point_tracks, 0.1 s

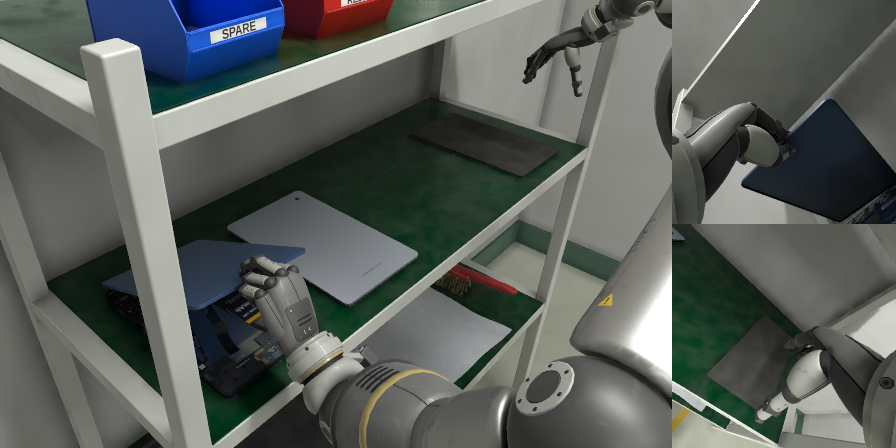R 400 -258 1092, -1 83 56, -74 -38 56, 81, tips 13 -10 103, 18 89 104, 3 90 105, -11 90 102, -24 88 86. L -101 60 700, -73 -27 62, 0 91 40, 0, tips 14 -35 103, 20 -42 105, 5 -42 103, -8 -36 47, -18 -35 43. Camera 565, 1 -83 -56
0: (566.1, 17.3, 1.024)
1: (577.6, 90.7, 1.064)
2: (526.4, 76.9, 1.120)
3: (0.013, -0.010, 0.103)
4: (0.018, 0.089, 0.104)
5: (0.003, 0.090, 0.105)
6: (-0.011, 0.090, 0.102)
7: (-0.024, 0.088, 0.086)
10: (322.6, 310.6, 0.625)
11: (250.3, 280.8, 0.704)
12: (249.3, 266.0, 0.696)
13: (0.014, -0.035, 0.103)
14: (0.020, -0.042, 0.105)
15: (0.005, -0.042, 0.103)
16: (-0.008, -0.036, 0.047)
17: (-0.018, -0.035, 0.043)

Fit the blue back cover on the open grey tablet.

0: (566.1, 17.3, 1.024)
1: (577.7, 90.7, 1.064)
2: (526.4, 77.0, 1.120)
10: (324.3, 309.4, 0.628)
11: (250.3, 281.0, 0.705)
12: (249.1, 266.3, 0.697)
13: (0.018, -0.071, 0.077)
14: (0.012, -0.018, 0.090)
15: (0.003, -0.024, 0.090)
